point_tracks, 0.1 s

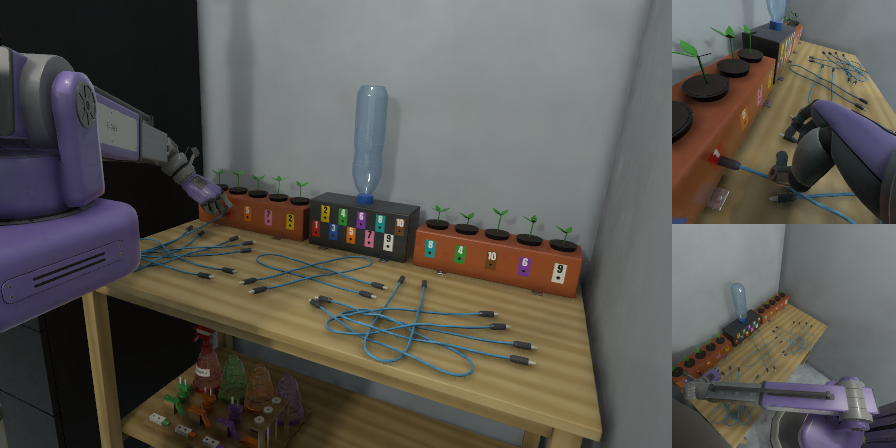R -339 -32 1308, 15 75 64, 86 22 -46, 8, tips 16 28 104, 18 67 105, 7 34 80, -9 30 74, -17 31 65. Base. Camera 444, 5 -95 -30
0: (205.1, 178.5, 1.231)
1: (215.3, 211.1, 1.315)
2: (222.3, 213.0, 1.302)
3: (0.016, 0.028, 0.104)
4: (0.018, 0.067, 0.105)
5: (0.007, 0.034, 0.080)
6: (-0.009, 0.030, 0.074)
7: (-0.017, 0.031, 0.065)
base: (0.000, 0.000, 0.000)

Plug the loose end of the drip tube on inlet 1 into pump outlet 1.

0: (207.6, 186.6, 1.188)
1: (218.8, 219.9, 1.271)
2: (225.9, 222.0, 1.258)
3: (0.017, 0.028, 0.104)
4: (0.017, 0.067, 0.105)
5: (0.006, 0.035, 0.083)
6: (-0.009, 0.031, 0.076)
7: (-0.018, 0.032, 0.069)
